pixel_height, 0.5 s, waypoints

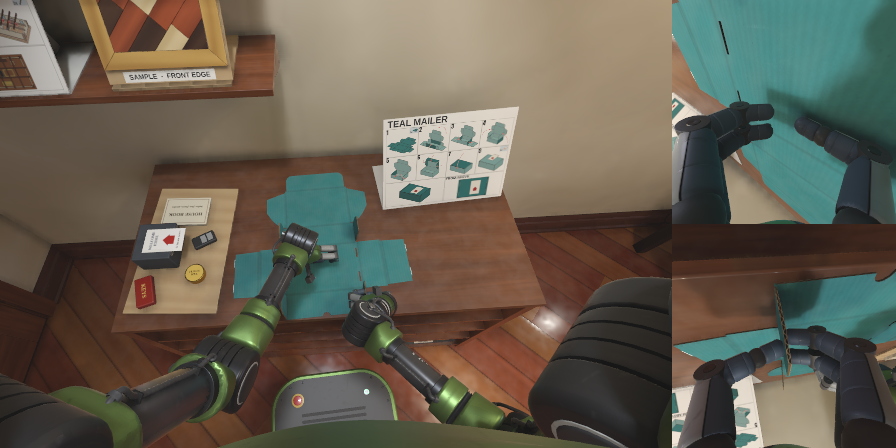R 83 915 291, -19 84 51, -98 -12 -18, 0, tips 0 -7 129, 12 8 130, -12 9 130. L -26 945 414, 54 81 23, -83 56 -2, 20, tips 0 19 129, 12 -18 130, -12 -18 130. Base. Camera 960, 0 87 50, 100 0 0

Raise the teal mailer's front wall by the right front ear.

R363280057481500498500t500507496i500495497m500496498 L327259008500500499509t500509505i500500500m500500500 B500500500
